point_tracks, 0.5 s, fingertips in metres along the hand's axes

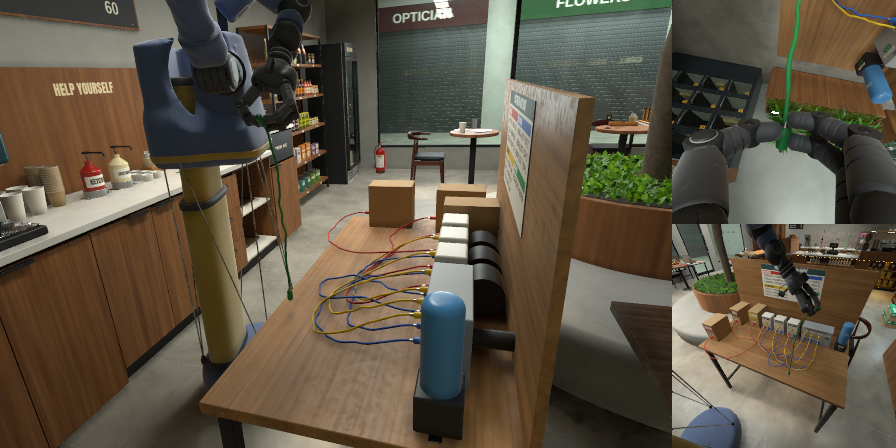R -168 -224 931, -16 92 -35, 97 10 -20, 5, tips 0 -14 157, 15 13 159, -15 15 160. Base. Camera 637, -5 -94 -34
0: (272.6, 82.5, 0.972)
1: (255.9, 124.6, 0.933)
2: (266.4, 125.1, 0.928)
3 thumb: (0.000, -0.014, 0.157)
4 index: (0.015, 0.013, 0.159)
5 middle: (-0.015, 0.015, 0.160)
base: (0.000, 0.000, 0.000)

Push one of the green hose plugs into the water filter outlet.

0: (272.6, 82.5, 0.972)
1: (257.1, 124.6, 0.933)
2: (265.3, 125.0, 0.929)
3 thumb: (0.000, 0.002, 0.146)
4 index: (0.015, -0.003, 0.151)
5 middle: (-0.015, -0.003, 0.150)
